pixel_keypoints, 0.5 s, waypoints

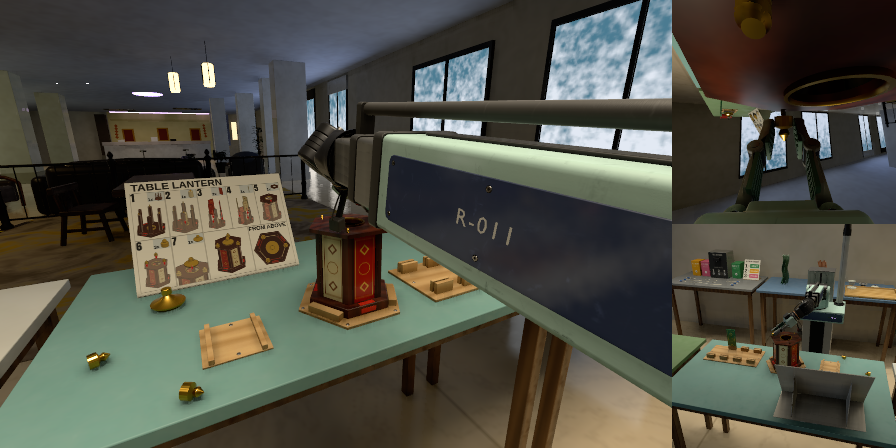R 90 -39 705, 48 37 80, -82 -13 55, 24. Camera 365, -2 -97 -26

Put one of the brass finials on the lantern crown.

R516442504545480507532477500
